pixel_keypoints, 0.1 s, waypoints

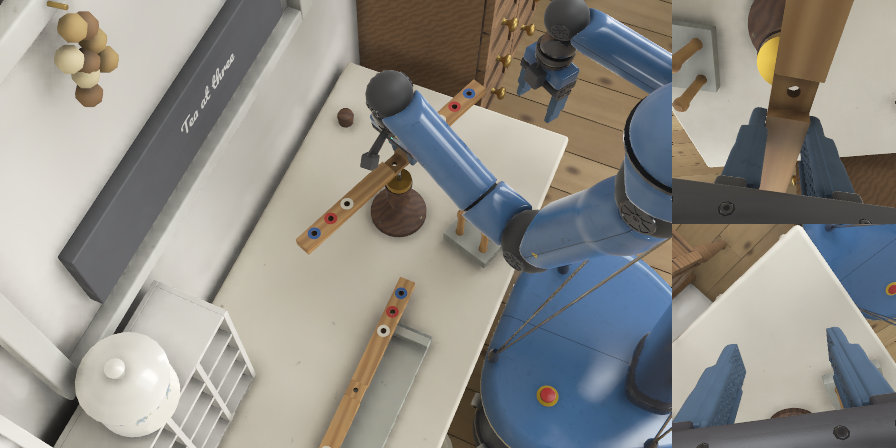R 381 -232 1694, -2 51 86, 57 71 -41, 68. L 129 -133 1620, 20 32 93, -70 -61 36, 29. Base. Camera 2239, -6 -46 -89

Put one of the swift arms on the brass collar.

R714253500 L566352502566384501582402503 B500500500
